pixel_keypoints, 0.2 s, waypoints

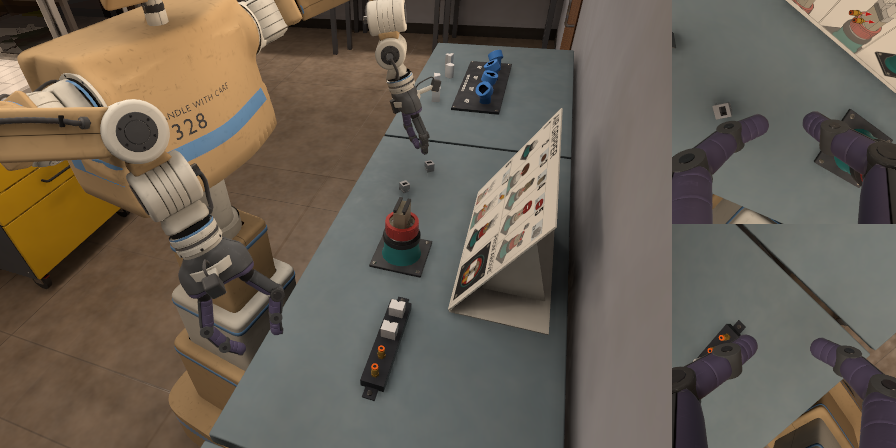R -109 152 651, 39 84 38, -89 45 -8, 39, tips 0 -28 146, 0 28 147. L 203 -188 1146, 35 79 49, 24 43 -87, 25, tips 0 22 145, 0 -19 145. Base. Camera 780, -7 -76 -64

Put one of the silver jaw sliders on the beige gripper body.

R377558501441647501399680500i500500500 L573308530593376532578372532t500503501i500495501 B500500500
